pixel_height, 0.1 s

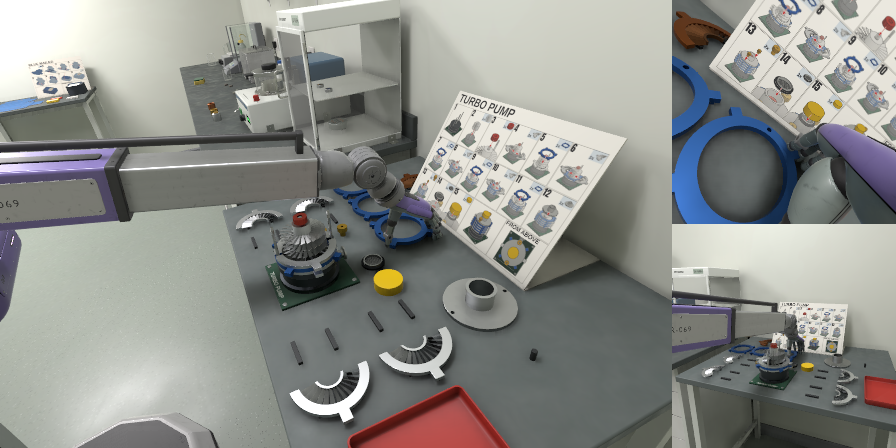R 121 501 701, -3 100 -1, 95 3 31, 93, tips 15 -8 123, 23 105 118, 2 106 122, -12 97 120, -28 96 101. Base. Camera 516, -6 54 84, 99 11 0

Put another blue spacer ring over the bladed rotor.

R411226044505500502490t503549497i498469505m502482502r500501500l500501500 B500500500
